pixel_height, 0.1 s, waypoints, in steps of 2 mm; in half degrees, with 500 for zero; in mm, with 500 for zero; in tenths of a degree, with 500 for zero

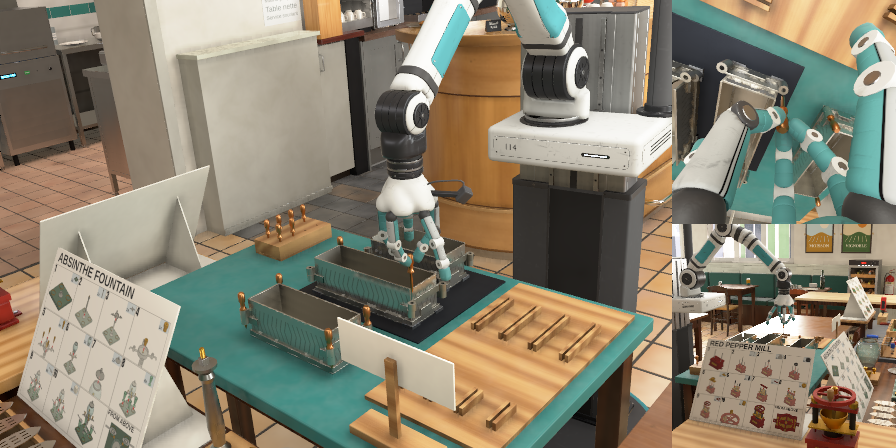R 83 504 1100, 0 100 0, -97 0 -23, 7, tips 0 -11 146, 89 -29 145, 6 9 146, -7 10 146, -88 -28 145. Base. Camera 1497, -3 37 93, 100 9 0

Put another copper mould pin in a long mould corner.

R408261490500500500493t500517489i500500500m488487489r511485488l500500500 B500500500
